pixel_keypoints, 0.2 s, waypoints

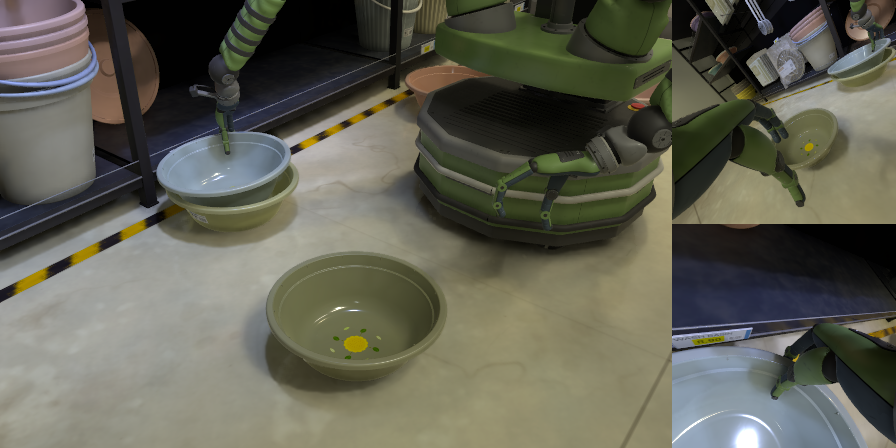R -307 -216 1807, 4 94 33, -12 -32 94, 0, tips 16 30 148, 23 44 144, 3 43 143. L 342 -14 1152, -33 80 50, 94 29 16, 80, tips 15 6 144, 23 -88 144, 6 -88 144. Camera 892, -1 -85 -52

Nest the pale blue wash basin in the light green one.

R388321499391385500392383500t500499500i499500500m498500500 L721403500710498500663475500t500500500i500499500m500500500
